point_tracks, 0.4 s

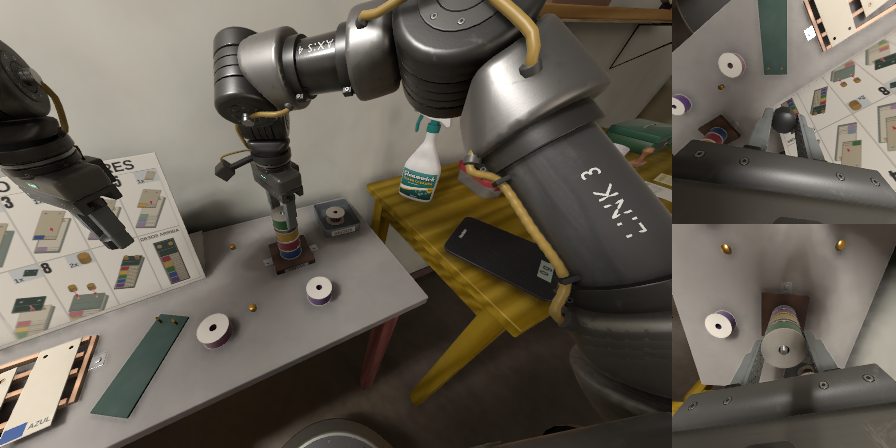R -116 -18 496, 0 75 66, -67 -49 56, 53. L -349 19 351, 0 75 66, -94 -22 25, 30. Base. Camera 447, 0 -75 -66
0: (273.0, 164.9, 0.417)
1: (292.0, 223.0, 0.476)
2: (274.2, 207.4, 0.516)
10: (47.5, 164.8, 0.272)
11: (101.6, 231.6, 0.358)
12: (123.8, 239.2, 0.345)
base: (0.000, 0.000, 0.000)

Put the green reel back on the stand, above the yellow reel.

0: (273.7, 168.9, 0.422)
1: (294.2, 227.5, 0.477)
2: (273.2, 208.8, 0.526)
10: (47.4, 164.7, 0.272)
11: (103.2, 232.2, 0.356)
12: (122.0, 238.6, 0.346)
